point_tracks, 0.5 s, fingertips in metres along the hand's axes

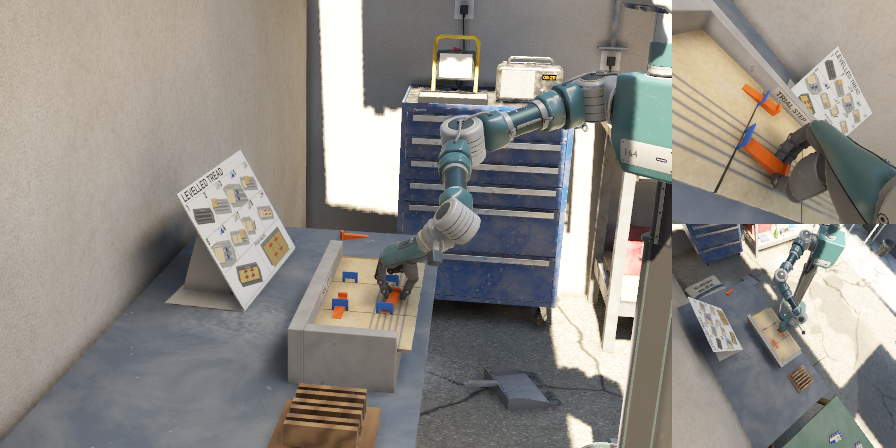R 122 143 1798, -5 83 55, -95 -21 23, 14, tips 15 29 124, 23 59 125, 6 57 126, -10 43 56, -22 42 51. Base. Camera 809, 1 -95 -32
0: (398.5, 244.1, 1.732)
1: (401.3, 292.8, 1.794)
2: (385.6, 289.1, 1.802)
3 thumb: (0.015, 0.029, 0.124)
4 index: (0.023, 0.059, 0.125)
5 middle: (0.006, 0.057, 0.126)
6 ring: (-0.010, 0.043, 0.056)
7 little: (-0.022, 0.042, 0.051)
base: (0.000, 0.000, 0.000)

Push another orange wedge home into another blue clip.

0: (399.3, 245.1, 1.726)
1: (398.8, 293.2, 1.790)
2: (389.4, 291.0, 1.795)
3 thumb: (0.015, 0.051, 0.117)
4 index: (0.021, 0.048, 0.121)
5 middle: (0.005, 0.046, 0.120)
6 ring: (-0.011, 0.042, 0.056)
7 little: (-0.021, 0.042, 0.051)
